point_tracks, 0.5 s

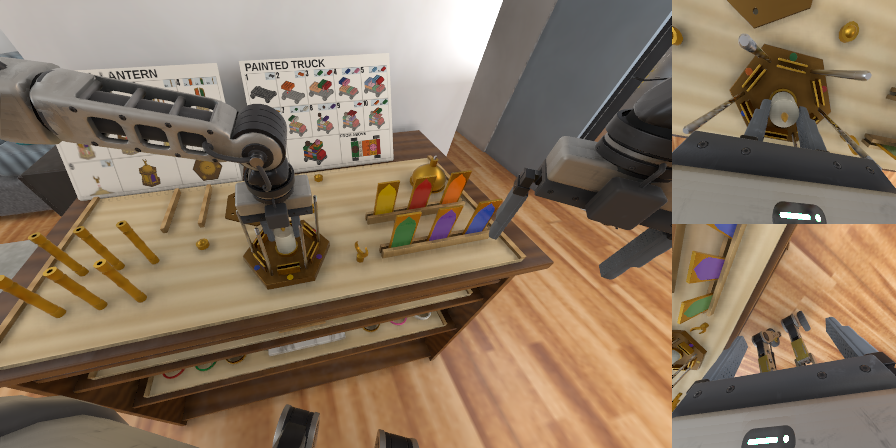R 265 27 300, 0 69 72, 87 36 -35, 110. L -100 15 467, -4 57 82, 98 -15 16, 37. Base. Head 12 46. Camera 428, 0 -70 -72
0: (637.3, 159.1, 0.214)
1: (492.6, 225.8, 0.323)
2: (616.9, 267.6, 0.278)
10: (272.0, 187.8, 0.369)
11: (297.4, 228.5, 0.472)
12: (267.5, 233.3, 0.463)
base: (0.000, 0.000, 0.000)
head: (0.209, 0.801)

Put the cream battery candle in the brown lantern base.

0: (637.4, 159.1, 0.214)
1: (492.6, 225.8, 0.323)
2: (617.0, 267.6, 0.278)
10: (272.6, 190.6, 0.373)
11: (301.1, 229.8, 0.477)
12: (264.7, 235.6, 0.466)
head: (0.211, 0.800)
